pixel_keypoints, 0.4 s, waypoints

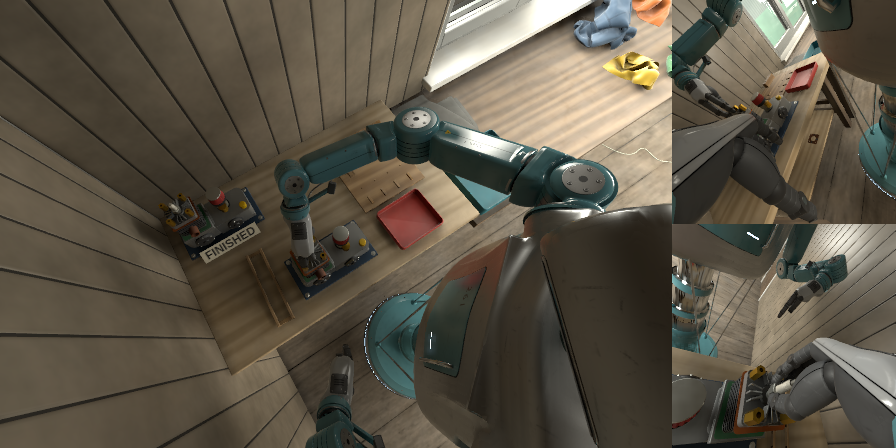R -71 69 811, 2 35 94, 4 94 -35, 13, tips 16 32 124, 25 58 125, 7 61 125. L 19 349 744, 3 35 94, -5 94 -35, 64, tips 15 7 124, 15 -100 125, 7 -44 75. Base. Camera 993, -3 -35 -94

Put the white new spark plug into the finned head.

R466519510472535506472546512t502519493i498490496m499491496 L507726500506751498508688502t500500500i500499500m500500500 B500500500
